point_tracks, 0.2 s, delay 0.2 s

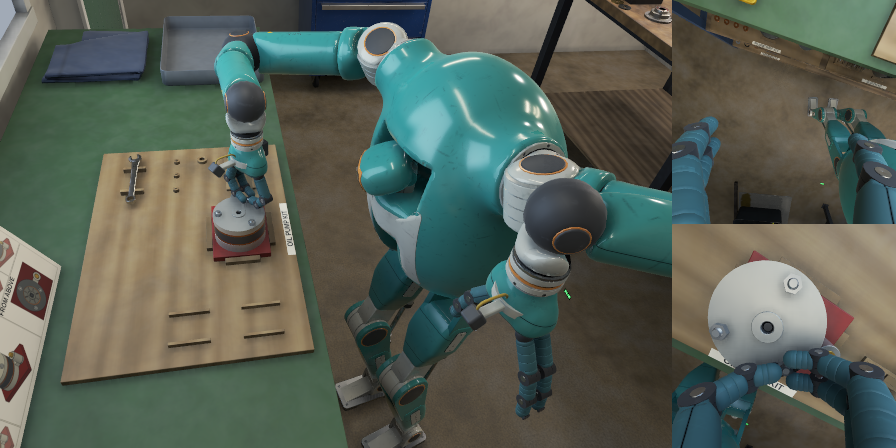R -178 -47 1087, -8 72 69, -71 -53 47, 2, tips 0 -11 129, 12 8 131, -12 9 132. L 196 161 656, -8 72 69, -43 -65 63, 126, tips 0 75 145, 12 -74 147, -12 -74 147. Base. Camera 822, 7 -72 -69
0: (246.8, 153.5, 1.004)
1: (252.3, 203.1, 1.082)
2: (245.6, 197.8, 1.092)
3: (0.000, -0.011, 0.129)
4: (0.012, 0.008, 0.131)
5: (-0.012, 0.009, 0.132)
10: (523.3, 291.5, 0.573)
11: (458.0, 308.1, 0.702)
12: (530.6, 402.4, 0.610)
13: (0.000, 0.075, 0.145)
14: (0.012, -0.074, 0.147)
15: (-0.012, -0.074, 0.147)
base: (0.000, 0.000, 0.000)

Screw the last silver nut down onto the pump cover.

0: (246.8, 153.5, 1.004)
1: (252.4, 203.4, 1.081)
2: (245.6, 197.3, 1.093)
3: (0.000, -0.012, 0.129)
4: (0.012, 0.009, 0.131)
5: (-0.012, 0.011, 0.132)
